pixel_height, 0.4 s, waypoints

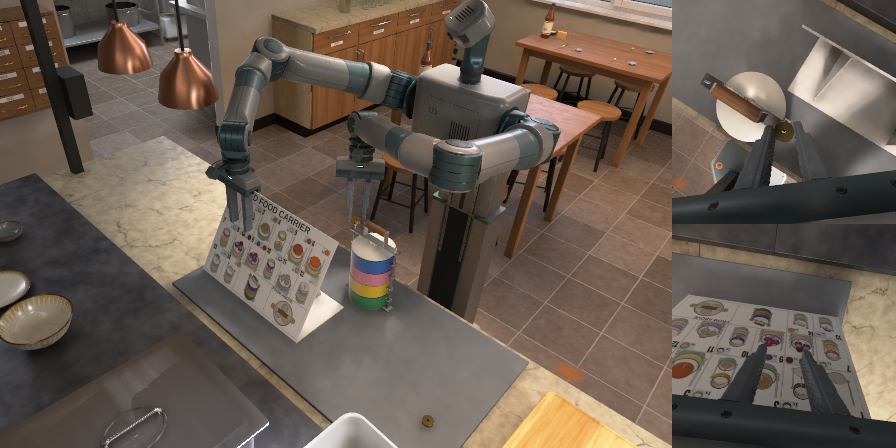R -226 852 1167, 0 100 0, -73 0 68, 49. L 92 839 1187, -2 96 -27, -100 -1 6, 27. Base. Camera 1102, 3 59 81, 100 -4 0

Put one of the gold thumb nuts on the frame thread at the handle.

R240221250 L355218259499500499491 B500500500
